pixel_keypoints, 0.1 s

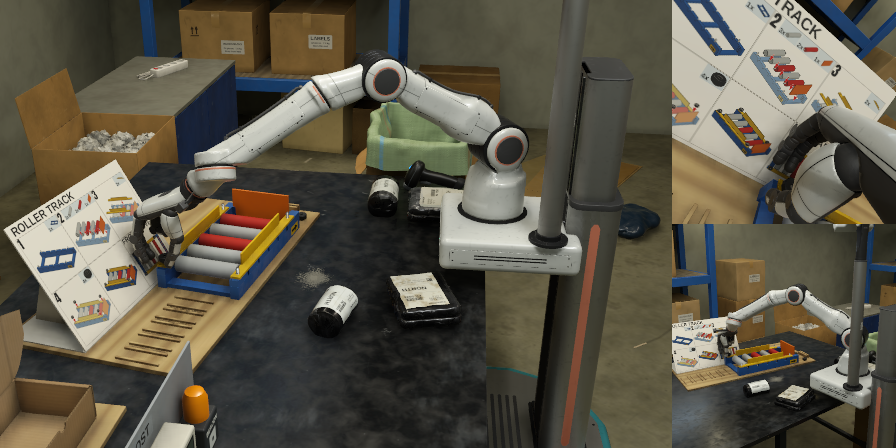R -417 78 1925, -9 88 46, -92 -25 30, 36, tips 21 38 177, 34 95 178, 9 95 178, -14 57 94, -31 55 84. Base. Camera 977, 0 -91 -42

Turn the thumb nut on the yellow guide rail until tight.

R331478502340551502323542501t501501500i500500500m500500500r500500500l501501499 B500500500
